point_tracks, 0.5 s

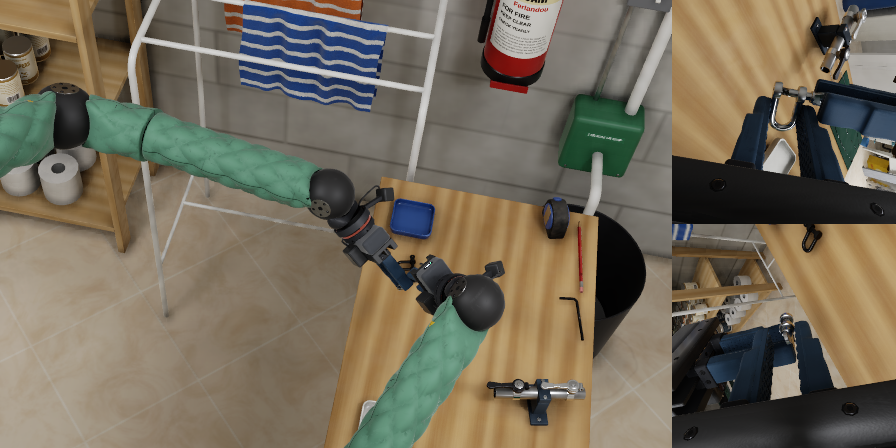R 146 98 1742, -35 -12 93, 58 75 31, 19. L 116 101 1767, 61 73 31, 34 11 -93, 23. Camera 1619, 6 -60 -80
0: (449.5, 291.4, 1.630)
1: (412.2, 270.8, 1.736)
2: (424.5, 287.2, 1.748)
10: (359.5, 230.7, 1.730)
11: (405.3, 281.8, 1.747)
12: (395.7, 277.8, 1.787)

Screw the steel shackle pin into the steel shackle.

0: (450.5, 291.8, 1.630)
1: (408.9, 281.5, 1.735)
2: (428.8, 276.3, 1.748)
10: (359.6, 230.6, 1.730)
11: (402.8, 280.6, 1.758)
12: (398.3, 278.7, 1.777)
